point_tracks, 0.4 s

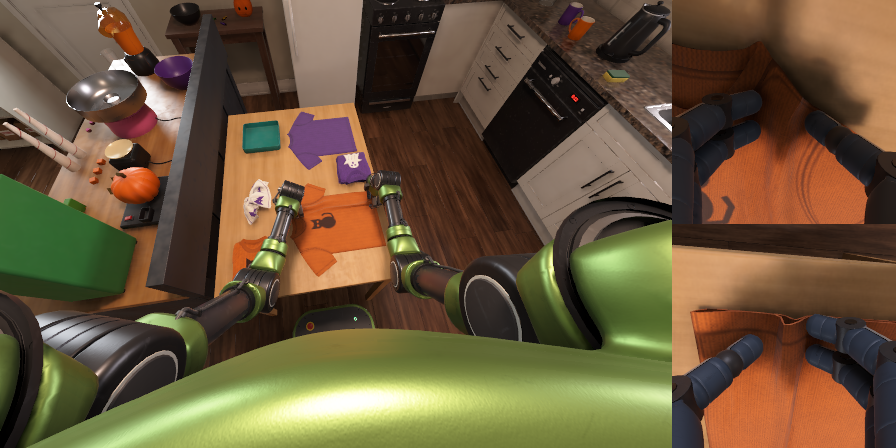R 161 -107 1024, 1 47 88, 32 84 -44, 29, tips 0 -23 145, 12 24 146, -12 22 146. L -170 -63 1003, 1 46 89, -28 -85 45, 30, tips 0 23 145, 12 -23 146, -12 -24 146. Base. Camera 892, 0 -44 -90
0: (374.1, 183.3, 0.918)
1: (368.1, 195.4, 1.035)
2: (372.4, 203.9, 1.013)
3: (0.000, -0.023, 0.145)
4: (0.012, 0.024, 0.146)
5: (-0.012, 0.022, 0.146)
10: (292.2, 193.5, 0.897)
11: (295.8, 204.5, 1.014)
12: (298.1, 213.6, 0.992)
13: (0.000, 0.023, 0.145)
14: (0.012, -0.023, 0.146)
15: (-0.012, -0.024, 0.146)
base: (0.000, 0.000, 0.000)

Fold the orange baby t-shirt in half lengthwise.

0: (374.0, 183.4, 0.920)
1: (369.3, 198.1, 1.030)
2: (371.0, 201.5, 1.021)
3: (0.000, -0.005, 0.139)
4: (0.012, 0.008, 0.142)
5: (-0.012, 0.008, 0.142)
10: (292.3, 193.6, 0.898)
11: (296.6, 207.3, 1.009)
12: (297.5, 211.0, 1.000)
13: (0.000, 0.004, 0.138)
14: (0.012, -0.007, 0.142)
15: (-0.012, -0.007, 0.142)
